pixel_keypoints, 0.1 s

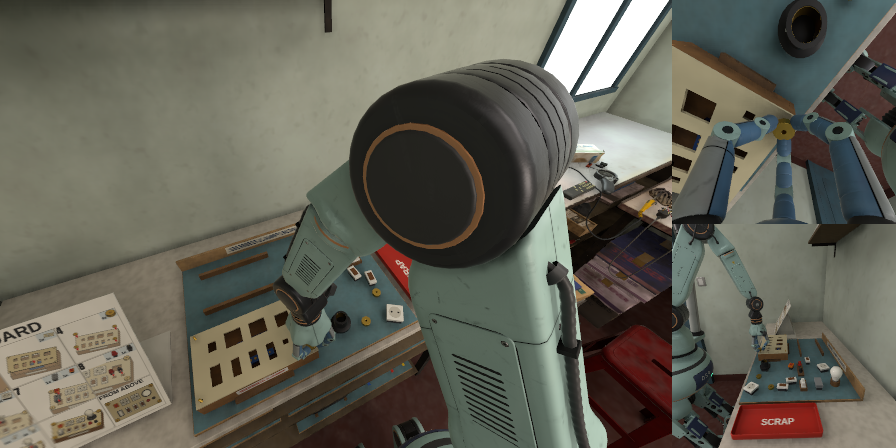R -58 283 627, 0 71 70, 47 62 -63, 18, tips 0 -17 146, 15 8 146, -15 9 146. Base. Camera 732, 0 -71 -70

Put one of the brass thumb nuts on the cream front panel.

R471642501473669494477683509t500512494i485493492m517491490 B500500500
